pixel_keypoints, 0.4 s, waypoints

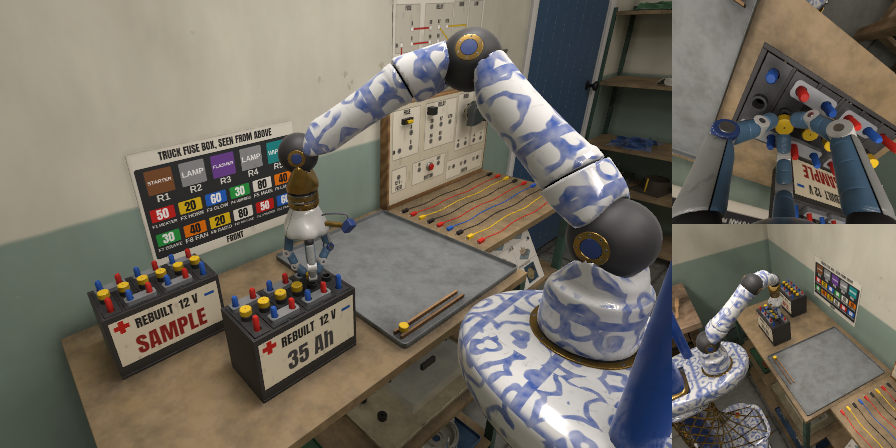R -52 98 869, 7 90 43, -77 32 -55, 17, tips 0 -16 145, 15 8 145, -14 8 146. Base. Camera 666, -4 -89 -45

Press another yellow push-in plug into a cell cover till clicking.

R470503510479577505471583514t500512494i485492492m516491490 B500500500
